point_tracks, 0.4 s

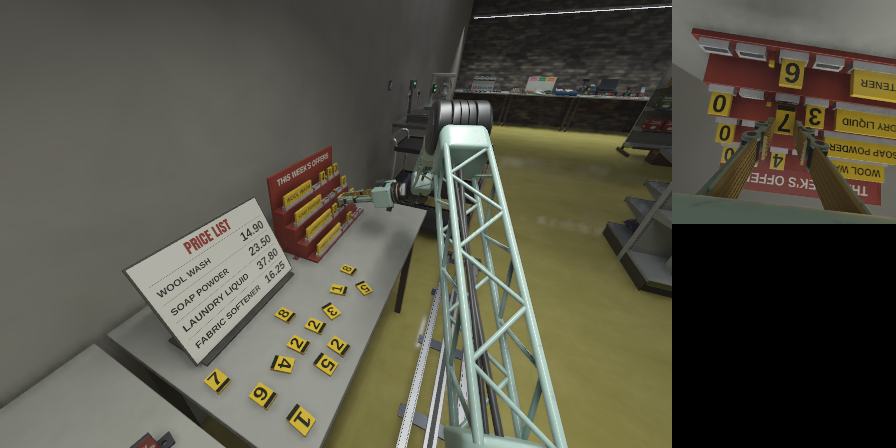R 43 -123 1231, -84 3 53, -46 47 -75, 37. Base. Head -23 32. Camera 689, 0 -85 -53
0: (367.2, 194.6, 1.167)
1: (346.6, 194.6, 1.252)
2: (341.4, 199.4, 1.209)
base: (0.000, 0.000, 0.000)
head: (-0.403, 0.557)

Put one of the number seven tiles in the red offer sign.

0: (366.9, 198.1, 1.176)
1: (346.4, 197.9, 1.261)
2: (341.4, 202.7, 1.219)
